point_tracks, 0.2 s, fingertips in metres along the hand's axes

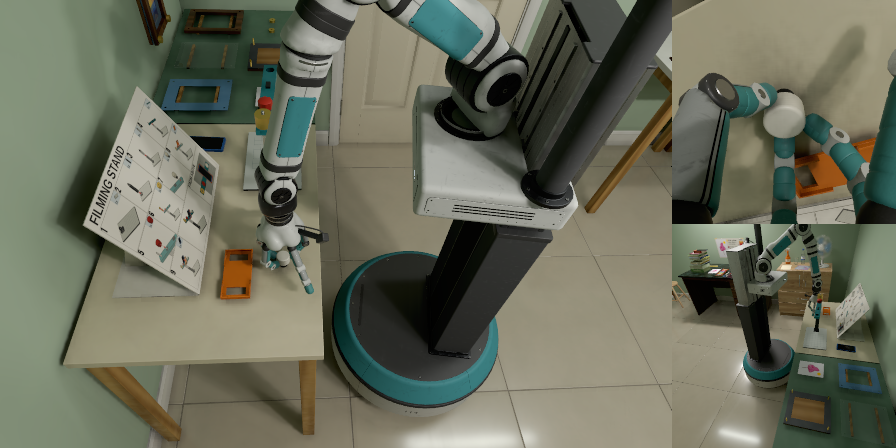R -126 76 1023, -5 62 78, -95 21 -22, 29, tips 0 -22 147, 111 -36 131, 14 19 146, -12 17 147, -113 -36 129. Base. Camera 1647, 5 -62 -78
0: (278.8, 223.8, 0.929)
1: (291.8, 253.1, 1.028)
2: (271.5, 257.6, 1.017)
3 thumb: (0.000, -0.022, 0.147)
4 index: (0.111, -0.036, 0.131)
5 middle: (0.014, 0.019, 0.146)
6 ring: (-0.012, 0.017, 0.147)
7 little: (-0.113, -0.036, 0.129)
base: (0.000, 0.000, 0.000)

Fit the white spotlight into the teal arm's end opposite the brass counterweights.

0: (278.9, 223.9, 0.929)
1: (291.6, 253.2, 1.028)
2: (271.8, 257.7, 1.018)
3 thumb: (0.000, -0.024, 0.147)
4 index: (0.114, -0.037, 0.128)
5 middle: (0.011, 0.016, 0.146)
6 ring: (-0.013, 0.017, 0.146)
7 little: (-0.112, -0.036, 0.130)
